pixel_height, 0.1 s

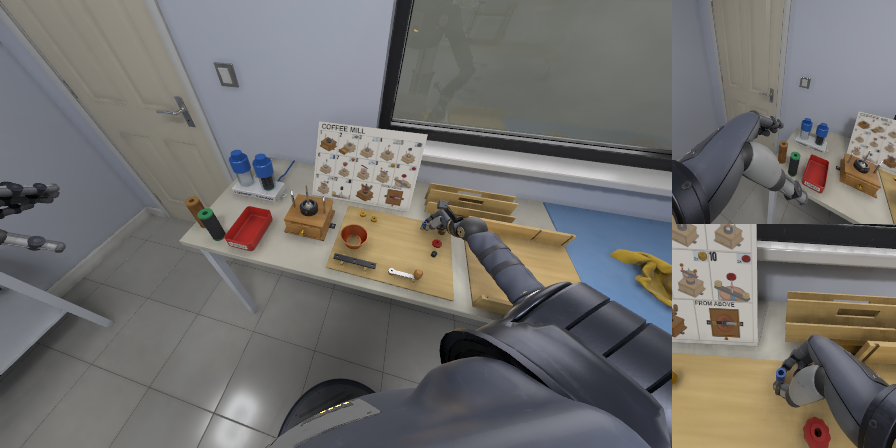R 336 641 553, -47 84 28, 51 0 86, 2, tips 15 34 124, 16 59 126, 6 44 68, -10 40 60, -21 40 54. L -470 270 251, 53 65 54, 50 28 -82, 96, tips 15 12 123, 21 -106 124, 4 -106 125, -13 -107 122, -28 -104 102. Base. Head -24 49. Camera 671, 0 75 66, 100 0 0

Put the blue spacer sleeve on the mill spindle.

R424224030500500500498t502511497i502488496m500500497r500500498l500500499 B500500500
